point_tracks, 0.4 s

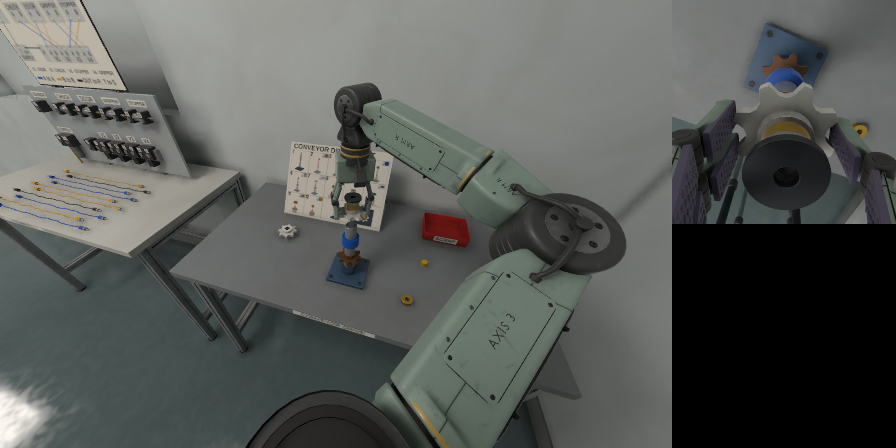R 41 -39 584, 0 76 65, 100 -6 7, 67. Base. Camera 604, 0 -76 -65
0: (353.3, 165.5, 0.506)
1: (334.2, 209.1, 0.581)
2: (367.4, 207.3, 0.587)
base: (0.000, 0.000, 0.000)

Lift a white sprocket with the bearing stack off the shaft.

0: (354.7, 141.9, 0.471)
1: (335.8, 191.4, 0.546)
2: (367.9, 189.9, 0.551)
